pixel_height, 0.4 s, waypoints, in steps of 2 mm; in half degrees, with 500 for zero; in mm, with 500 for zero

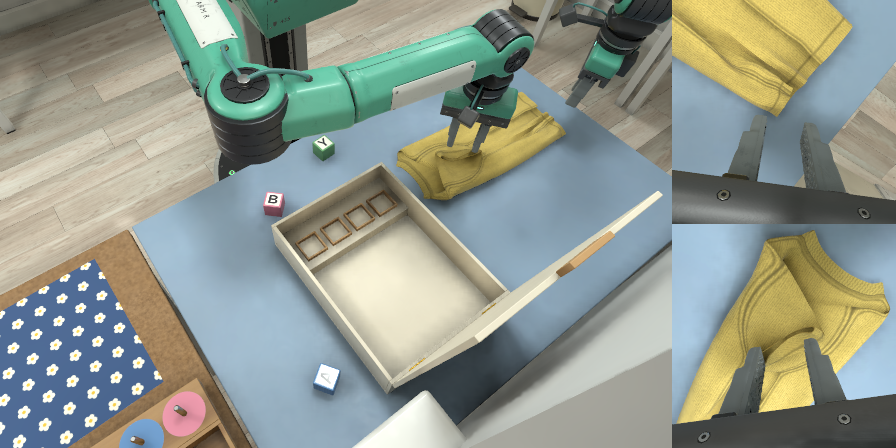R 237 635 573, 0 100 1, -96 0 28, 34. L 459 611 674, -6 99 8, 51 -4 86, 30. Camera 1474, 1 85 53, 100 -1 0

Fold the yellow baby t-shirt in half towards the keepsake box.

R464161403500469500500 L575102424499550507500
